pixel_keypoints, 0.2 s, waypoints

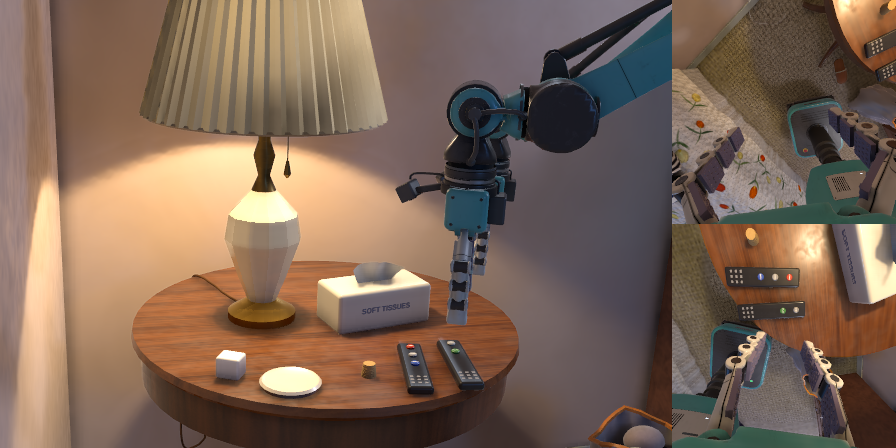R 259 64 1544, -8 96 27, 17 -26 95, 55. L 160 106 1107, -4 96 26, 20 -25 95, 116. Camera 660, 4 -96 -27

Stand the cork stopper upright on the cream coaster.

R623479490612585489613566490 L629488500
